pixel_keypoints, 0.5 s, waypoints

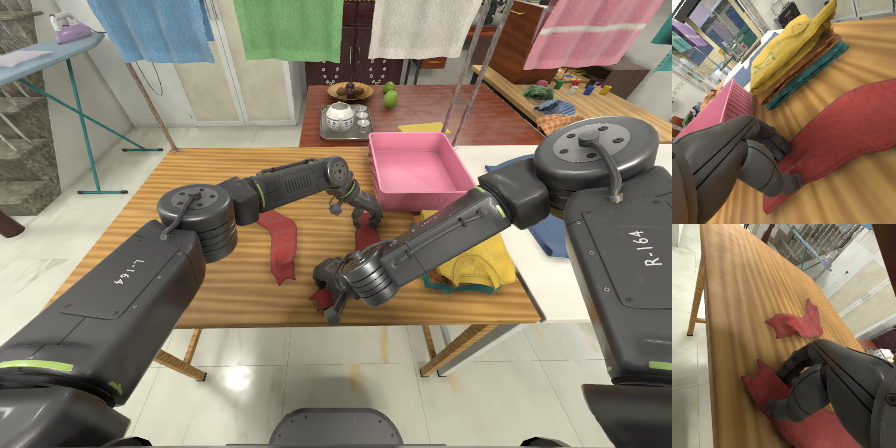R -18 150 554, 0 67 74, -66 -56 50, 30, tips 12 16 105, 18 58 105, 3 59 105, -11 58 102, -23 58 91. L 83 2 687, 0 67 75, -100 7 -6, 28, tips 13 -18 105, 18 -59 105, 4 -58 105, -11 -57 103, -23 -63 92. Base. Head 0 48. Camera 1306, 0 -67 -75

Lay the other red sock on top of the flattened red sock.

R490554504496605510486589496t500509500i500491500m500492501r500490500l500491500 L532452504523501504534499503t500492500i500510500m500509500r500511500l500508500 B500500500
